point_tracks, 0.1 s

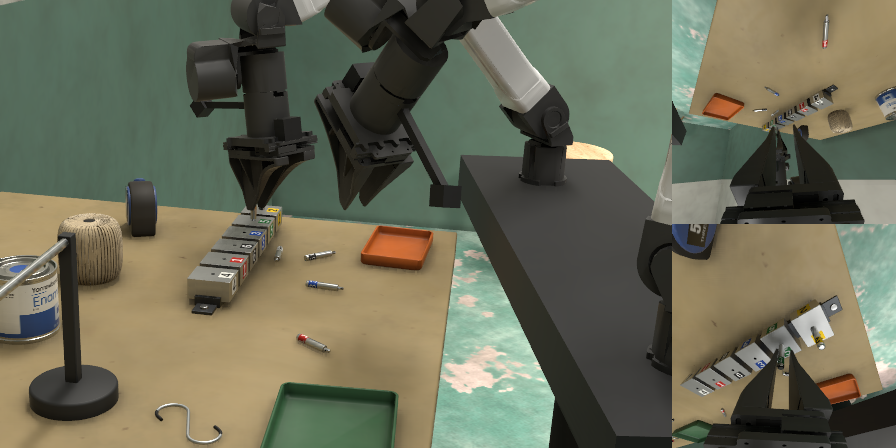R -108 -31 1333, 8 97 21, 74 -20 65, 16. L 22 -28 1073, -41 56 73, -81 15 -57, 24. Camera 461, 4 -95 -32
0: (245.2, 109.5, 1.308)
1: (243.6, 201.9, 1.321)
2: (264.8, 197.0, 1.344)
10: (407.0, 127.1, 0.986)
11: (339.5, 199.9, 1.061)
12: (371.8, 194.2, 1.086)

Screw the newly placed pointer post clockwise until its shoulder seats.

0: (250.1, 109.3, 1.311)
1: (245.4, 200.4, 1.327)
2: (259.9, 199.4, 1.334)
10: (406.9, 127.0, 0.986)
11: (339.5, 199.9, 1.061)
12: (371.8, 194.2, 1.086)
